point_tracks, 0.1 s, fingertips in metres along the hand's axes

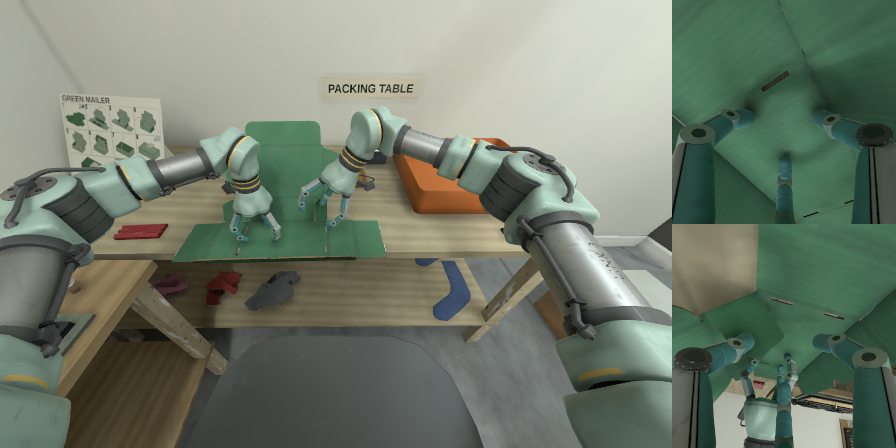R -44 -36 592, -50 66 56, -19 55 -81, 74, tips 0 -46 147, 38 22 146, -39 23 147. L -207 23 629, -1 74 67, 2 -67 74, 71, tips 0 45 146, 39 -23 146, -36 -19 146. Base. Head 0 42. Camera 457, 0 -74 -67
0: (341.6, 173.7, 0.524)
1: (322.3, 200.8, 0.630)
2: (313.5, 218.8, 0.554)
3 thumb: (0.000, -0.046, 0.147)
4 index: (0.038, 0.022, 0.146)
5 middle: (-0.039, 0.023, 0.147)
10: (250.5, 196.2, 0.548)
11: (265.2, 220.4, 0.662)
12: (256.7, 243.3, 0.595)
13 thumb: (0.000, 0.045, 0.146)
14 index: (0.039, -0.023, 0.146)
15 middle: (-0.036, -0.019, 0.146)
base: (0.000, 0.000, 0.000)
head: (-0.001, 0.735)

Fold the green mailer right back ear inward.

0: (332.1, 175.1, 0.536)
1: (314.0, 201.1, 0.641)
2: (304.4, 218.8, 0.565)
3 thumb: (0.000, -0.044, 0.146)
10: (250.7, 201.1, 0.555)
11: (265.3, 223.6, 0.672)
12: (256.8, 247.6, 0.602)
13 thumb: (0.000, 0.045, 0.147)
14 index: (0.039, -0.028, 0.148)
15 middle: (-0.038, -0.022, 0.148)
head: (0.002, 0.735)
